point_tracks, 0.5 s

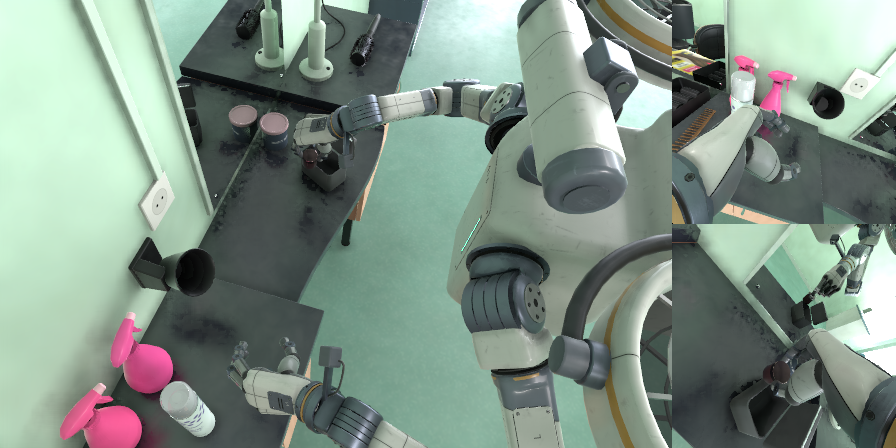R -62 -162 1102, -8 33 94, -98 -20 -1, 18, tips 14 23 124, 15 69 125, 7 45 63, -10 43 56, -22 42 51. L -119 207 775, -22 -34 91, 97 -16 17, 52, tips 15 -13 124, 24 -80 126, 6 -81 126, -10 -41 66, -21 -39 59. Camera 973, 5 -54 -84
0: (310.4, 127.7, 0.989)
1: (316.8, 156.1, 1.102)
2: (301.0, 152.8, 1.101)
3: (0.014, 0.023, 0.124)
4: (0.015, 0.069, 0.125)
5: (0.007, 0.045, 0.063)
6: (-0.010, 0.043, 0.056)
7: (-0.022, 0.042, 0.051)
10: (269.7, 396.5, 0.665)
11: (284.8, 342.6, 0.781)
12: (241.3, 351.7, 0.769)
13: (0.015, -0.013, 0.124)
14: (0.024, -0.080, 0.126)
15: (0.006, -0.081, 0.126)
16: (-0.010, -0.041, 0.066)
17: (-0.021, -0.039, 0.059)

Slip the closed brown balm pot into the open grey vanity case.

0: (314.0, 121.7, 1.002)
1: (318.7, 148.2, 1.116)
2: (310.6, 143.4, 1.119)
3: (0.016, 0.042, 0.119)
4: (0.018, 0.049, 0.120)
6: (-0.010, 0.043, 0.055)
7: (-0.021, 0.041, 0.051)
10: (269.8, 396.5, 0.665)
11: (285.0, 342.7, 0.781)
12: (241.4, 351.8, 0.769)
14: (0.024, -0.081, 0.125)
17: (-0.021, -0.039, 0.060)
